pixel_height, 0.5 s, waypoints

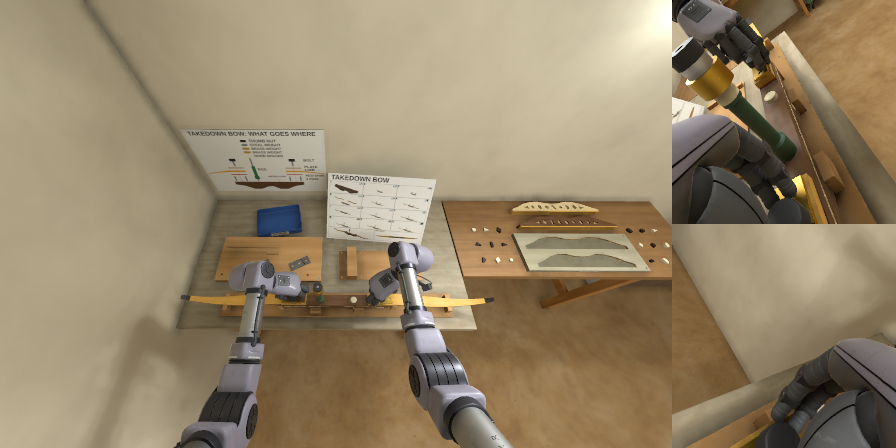R 157 857 232, 0 100 0, -87 0 -50, 40, tips 15 19 125, 23 74 126, 5 74 125, -11 40 66, -27 37 59. L -152 855 234, -1 100 -1, -99 -1 -12, 39, tips 15 -19 124, 23 -74 125, 5 -74 125, -11 -40 66, -27 -38 59. Base. Head 0 58. Camera 968, 0 85 53, 100 0 0

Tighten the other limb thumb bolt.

R380296112499422500480t500514498i500490499m500492499r500500500l500500500 L292296113501422500488t500495500i500507500m500507500r500500499l500500500 B500500500
